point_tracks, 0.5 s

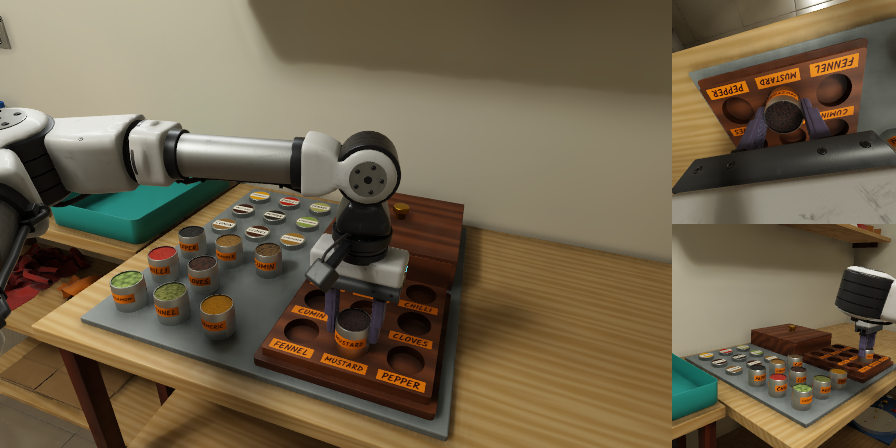R 23 136 527, -5 88 48, -95 -19 26, 47. Base. Camera 1302, 5 -88 -48
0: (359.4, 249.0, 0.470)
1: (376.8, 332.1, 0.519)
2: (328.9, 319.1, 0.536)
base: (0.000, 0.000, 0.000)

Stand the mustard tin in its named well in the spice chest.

0: (358.8, 257.0, 0.476)
1: (369.9, 336.8, 0.526)
2: (334.3, 327.0, 0.539)
